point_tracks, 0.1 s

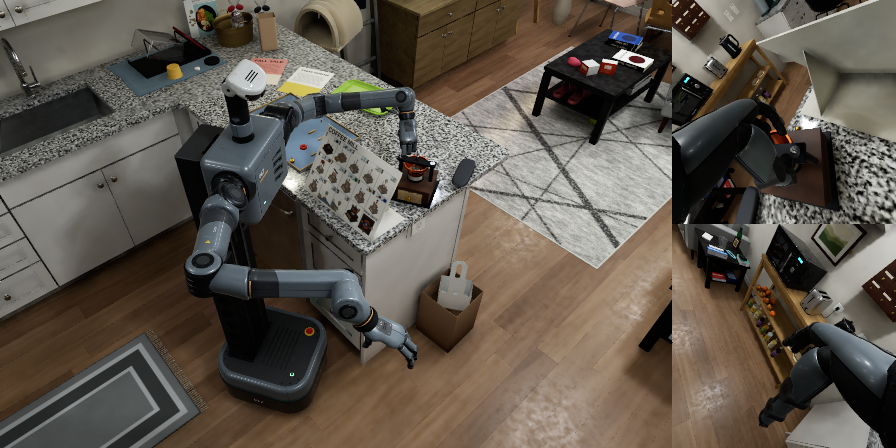R 136 319 1335, 2 70 72, 97 16 -18, 96, tips 16 -13 122, 29 106 123, 6 107 124, -18 107 121. L 272 -287 2098, 2 66 75, -15 -74 66, 16, tips 17 -24 108, 26 -69 109, 6 -44 75, -13 -40 67. Base. Camera 1494, -2 -70 -71
0: (390.6, 321.2, 1.249)
1: (365.8, 343.1, 1.345)
2: (410.7, 352.2, 1.324)
3: (0.016, -0.013, 0.122)
4: (0.029, 0.106, 0.123)
5: (0.006, 0.107, 0.124)
6: (-0.018, 0.107, 0.121)
10: (405.0, 128.0, 2.008)
11: (401.6, 148.9, 2.110)
12: (403.7, 154.7, 2.086)
13: (0.017, -0.024, 0.108)
14: (0.026, -0.069, 0.109)
15: (0.006, -0.044, 0.075)
16: (-0.013, -0.040, 0.067)
base: (0.000, 0.000, 0.000)

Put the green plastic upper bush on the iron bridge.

0: (390.7, 321.1, 1.249)
1: (366.0, 343.0, 1.345)
2: (410.9, 352.1, 1.324)
3: (0.017, -0.012, 0.122)
4: (0.029, 0.107, 0.123)
10: (405.1, 128.1, 2.008)
11: (401.6, 149.0, 2.110)
12: (403.7, 154.8, 2.087)
14: (0.026, -0.069, 0.110)
